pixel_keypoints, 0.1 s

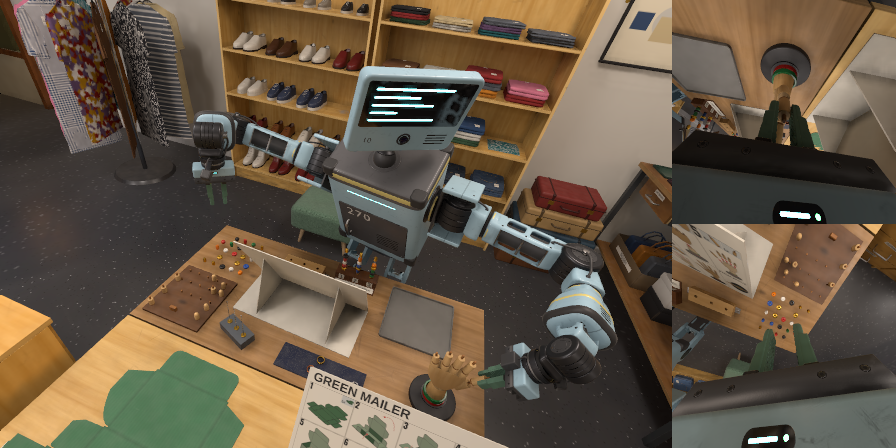R -362 -74 1006, -10 79 60, -94 12 -31, 26. L 362 379 797, -56 51 65, -40 52 -76, 16. Base. Camera 1703, 10 -79 -60

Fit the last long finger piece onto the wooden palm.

R377410500 L690716508643737515644726499 B500500500
